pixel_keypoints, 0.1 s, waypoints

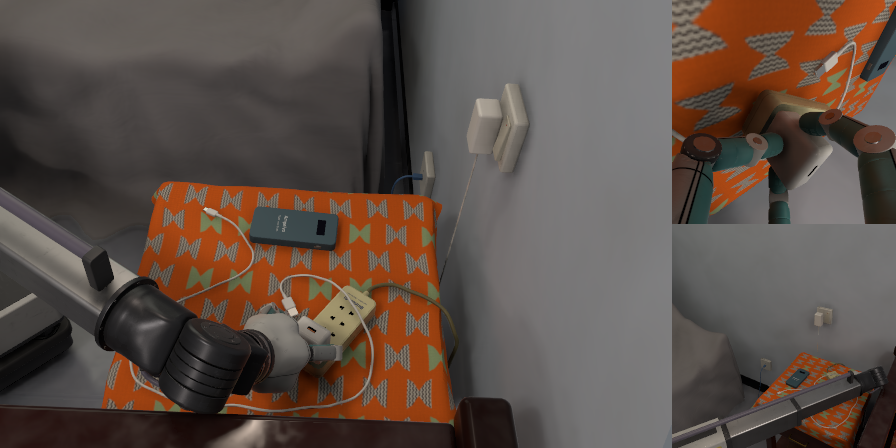R -40 159 898, 35 9 93, 47 -88 -9, 29, tips 0 -10 139, 27 7 145, -28 10 145. Camera 1382, 6 -67 -74

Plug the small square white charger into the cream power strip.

R427693500462700499475665501t500500500i495499499m505498499
